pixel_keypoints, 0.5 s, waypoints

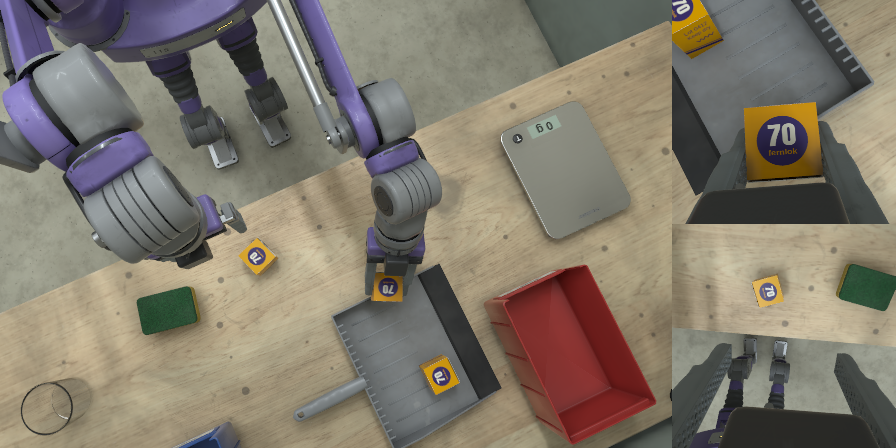R -165 20 690, -1 13 99, -91 41 -7, 80. L 82 104 880, -3 61 79, -100 -3 -2, 45. Camera 972, 1 -13 -99

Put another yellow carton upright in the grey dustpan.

L578610502565672501599651504
